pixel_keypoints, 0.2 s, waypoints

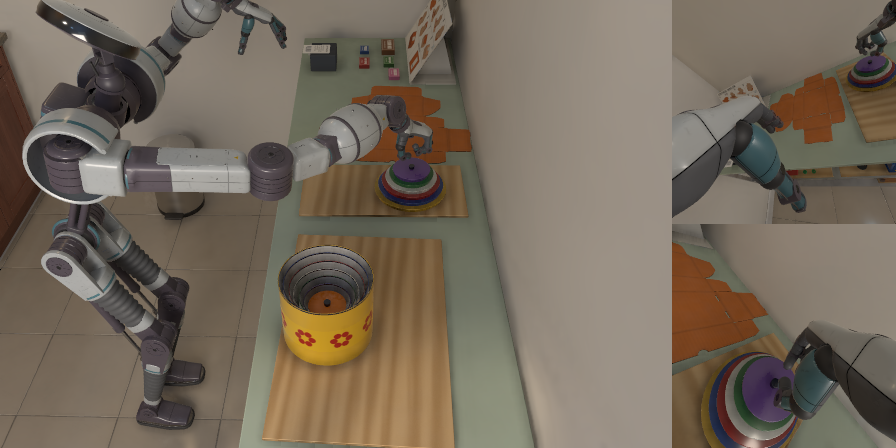R 248 -211 2098, 2 75 66, 91 -29 31, 6, tips 24 39 133, 26 77 136, 9 54 93. L -248 -595 2204, 2 75 66, -95 23 -23, 119, tips 21 14 152, 30 -130 154, 6 -130 154. Base. Camera 1373, -2 -75 -66

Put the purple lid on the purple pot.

R579356506572405505582401507t500500500i500500500m500500500 L422183500405239500445229500
